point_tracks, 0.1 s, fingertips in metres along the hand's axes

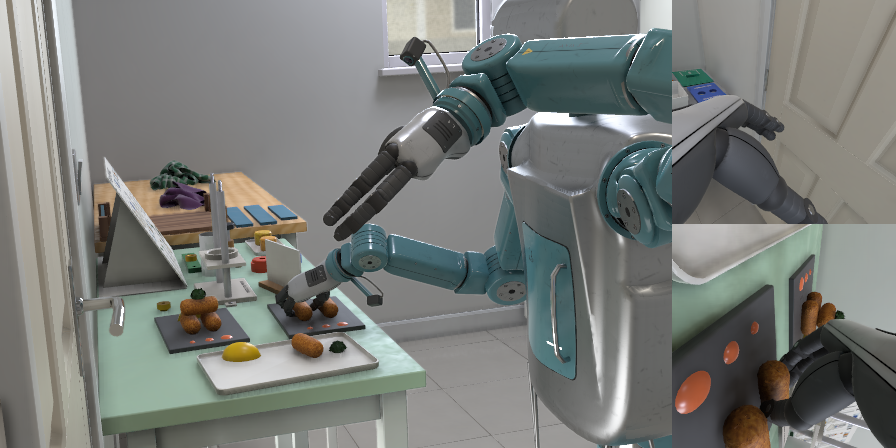R -68 167 1772, -16 50 85, -96 11 -25, 28, tips 15 25 125, 21 68 126, 4 67 126. L 11 -17 895, -72 65 26, 14 -23 96, 96, tips 15 12 123, 21 -106 124, 4 -106 125. Base. Camera 537, -5 -98 -20
0: (309.2, 279.7, 1.670)
1: (312.6, 305.4, 1.778)
2: (289.2, 308.6, 1.766)
3 thumb: (0.015, 0.025, 0.125)
4 index: (0.021, 0.068, 0.126)
5 middle: (0.004, 0.067, 0.126)
10: (435.2, 124.8, 0.864)
11: (353.1, 194.2, 0.951)
12: (337.9, 218.8, 0.839)
13 thumb: (0.015, 0.012, 0.123)
14 index: (0.021, -0.106, 0.124)
15 middle: (0.004, -0.106, 0.125)
base: (0.000, 0.000, 0.000)

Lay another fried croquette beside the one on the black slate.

0: (309.0, 278.2, 1.669)
1: (313.4, 303.9, 1.777)
2: (288.0, 307.3, 1.764)
3 thumb: (0.015, 0.023, 0.125)
4 index: (0.021, 0.070, 0.126)
5 middle: (0.004, 0.070, 0.126)
10: (435.2, 124.8, 0.864)
11: (353.1, 194.2, 0.951)
12: (338.0, 218.8, 0.839)
